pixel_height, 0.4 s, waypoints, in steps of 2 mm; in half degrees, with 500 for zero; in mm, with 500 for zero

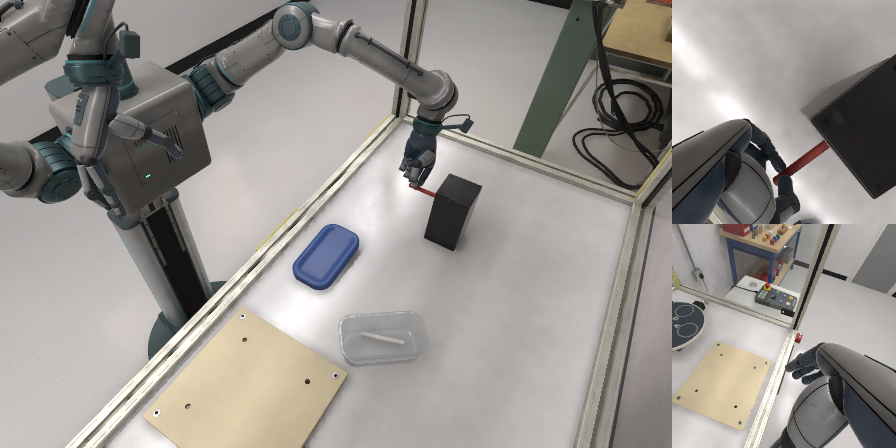R -259 408 441, 47 88 3, -57 33 -75, 93, tips 15 -10 122, 21 103 119, 4 105 123, -13 105 119, -28 101 98. L 189 678 713, -41 57 -71, -31 -82 -49, 0, tips 18 -37 104, 19 -57 104, 7 -33 73, -8 -29 66, -17 -31 58. Camera 1715, 1 75 66, 100 -2 0

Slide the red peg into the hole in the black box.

R146179654 L419193518500500500501t500497498i500504498m500500501r500500498l501500502
